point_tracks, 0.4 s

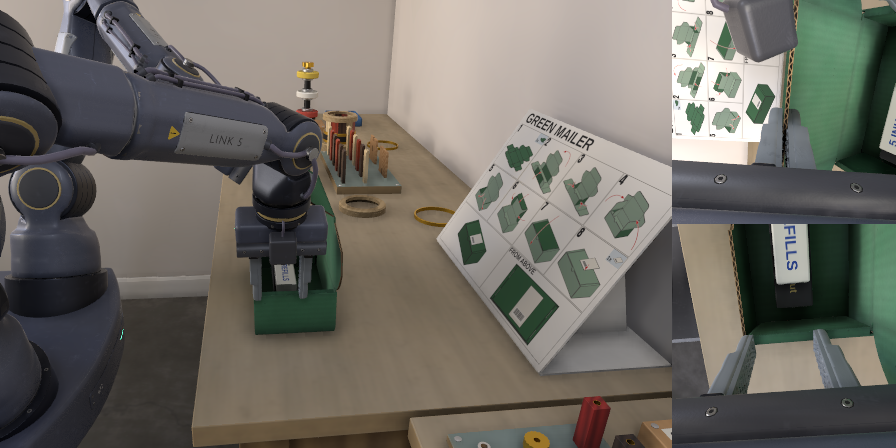R -75 87 743, -7 82 57, 99 -2 15, 50. L -47 -65 812, 81 55 18, -58 78 24, 2. Base. Camera 445, 4 -92 -39
0: (280.4, 214.2, 0.674)
1: (253.1, 288.4, 0.738)
2: (305.2, 286.2, 0.749)
10: (234.4, 131.7, 0.791)
11: (298.8, 184.9, 0.815)
12: (307.4, 172.8, 0.810)
base: (0.000, 0.000, 0.000)

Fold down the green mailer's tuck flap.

0: (280.5, 221.0, 0.678)
1: (252.9, 294.8, 0.741)
2: (304.9, 292.7, 0.752)
10: (242.5, 123.0, 0.790)
11: (295.2, 189.0, 0.818)
12: (316.0, 165.7, 0.809)
